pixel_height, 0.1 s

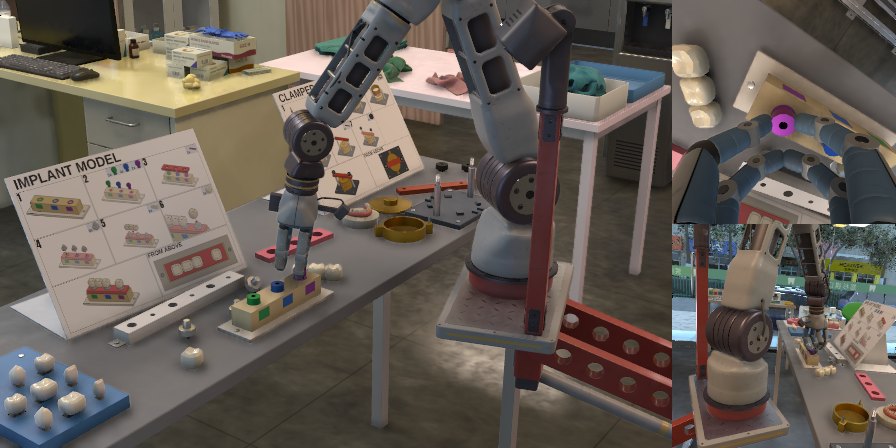R -83 758 1685, -14 99 1, -9 0 -100, 17, tips 18 -17 146, 18 16 146, -18 5 142, -18 -6 142. Base. Camera 826, 0 37 93, 100 0 0

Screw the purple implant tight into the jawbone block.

R292263068500551500485t500521490i500474487m500484491r500517491
